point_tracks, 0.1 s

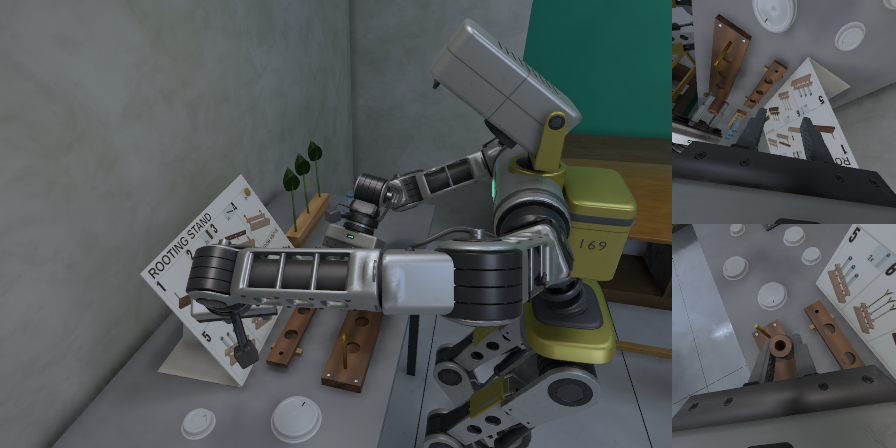R 4 130 869, -33 94 -5, -83 -26 50, 24. L -143 144 699, -2 40 91, -99 9 -6, 48. Base. Camera 722, -4 -85 -52
0: (356.4, 231.3, 0.875)
1: (346.2, 292.2, 0.858)
2: (327.8, 284.8, 0.880)
10: (231.3, 294.1, 0.589)
11: (224.4, 315.4, 0.697)
12: (267.0, 311.2, 0.701)
base: (0.000, 0.000, 0.000)

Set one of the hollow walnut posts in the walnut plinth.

0: (365.5, 235.0, 0.848)
1: (353.7, 296.8, 0.833)
2: (344.3, 293.9, 0.842)
10: (231.3, 294.1, 0.589)
11: (224.4, 315.4, 0.697)
12: (267.1, 311.1, 0.701)
